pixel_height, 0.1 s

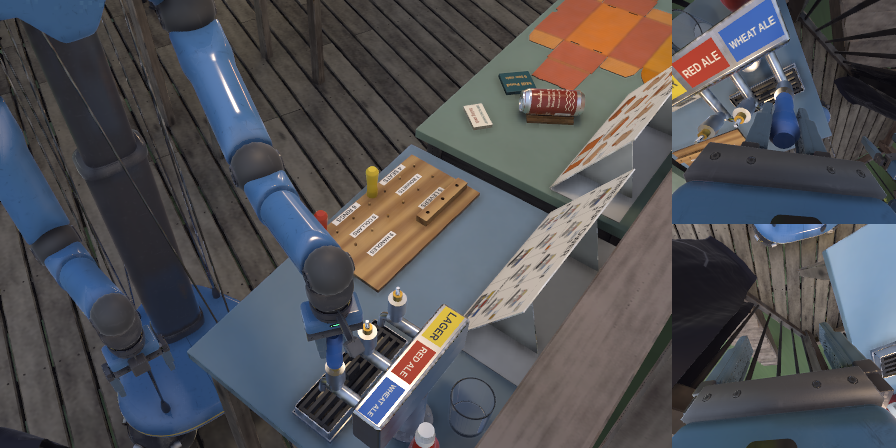R -425 1191 637, 0 100 0, 84 0 54, 94. L -40 1022 598, 0 100 1, -97 0 -24, 33. Base. Camera 1341, -3 76 65, 100 4 0

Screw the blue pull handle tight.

R144374150 L333344320500525500468 B500500500
